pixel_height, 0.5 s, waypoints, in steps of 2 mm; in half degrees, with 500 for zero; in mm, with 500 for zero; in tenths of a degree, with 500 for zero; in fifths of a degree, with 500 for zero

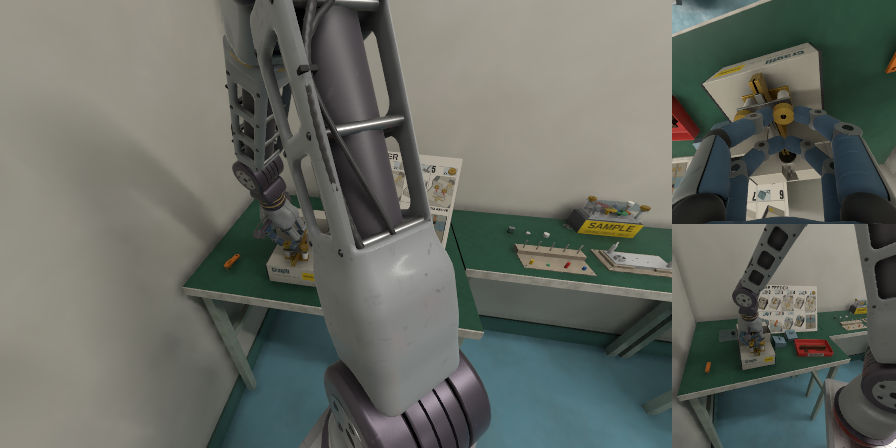R -129 461 550, 11 96 26, -92 0 39, 18, tips 18 -17 146, 18 17 146, -18 7 142, -18 -6 142. Base. Head -50 37. Camera 1388, 0 60 80, 100 0 0

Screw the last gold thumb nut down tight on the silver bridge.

R292241463499629500485t500509497i500484494m500496498r500504498 B500500500
